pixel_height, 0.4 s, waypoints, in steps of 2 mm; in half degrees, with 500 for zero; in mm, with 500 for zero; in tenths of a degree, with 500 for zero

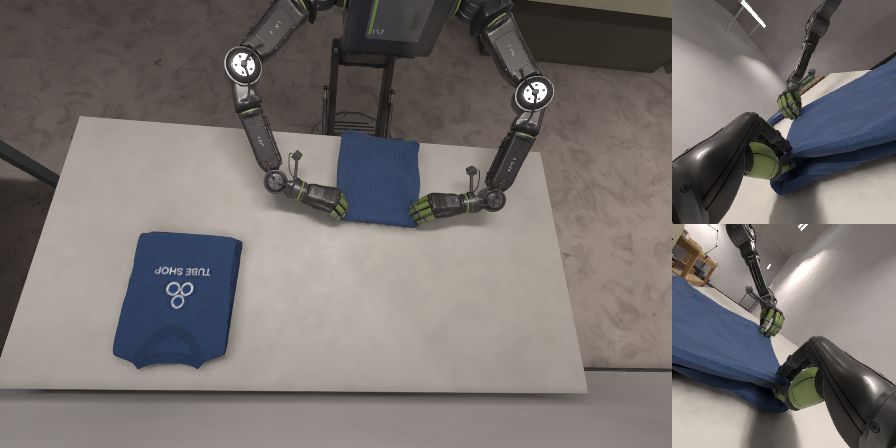R 110 898 345, 60 79 -16, 76 -62 -20, 0, tips 16 33 124, 21 48 125, 4 47 126, -13 47 121, -28 49 110. L 335 895 346, -61 79 -6, 78 62 8, 1, tips 15 -36 126, 22 -52 126, 3 -53 127, -12 -47 122, -28 -49 110. Base. Camera 1740, 9 95 31, 100 -10 0

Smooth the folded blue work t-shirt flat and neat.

R342209420500500500499t500510497i499493497m500496498r500501500l500500500 L413210421500500500499t501482494i498511496m501506497r500500500l500500500
